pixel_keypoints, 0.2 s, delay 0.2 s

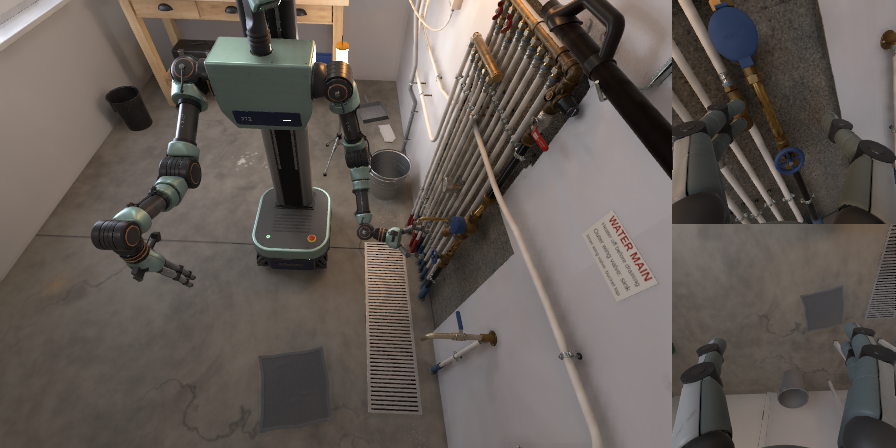R -494 158 862, -2 57 82, 100 4 0, 126, tips 0 -75 146, 12 74 147, -12 74 147. L 349 78 1203, 95 20 -23, -24 95 -19, 86, tips 0 52 146, 12 -51 147, -12 -51 147. Camera 1624, 2 -57 -82

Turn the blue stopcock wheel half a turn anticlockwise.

R312556522308583519357586519 L554521512581552512586511514t500500500i500500500m500500500
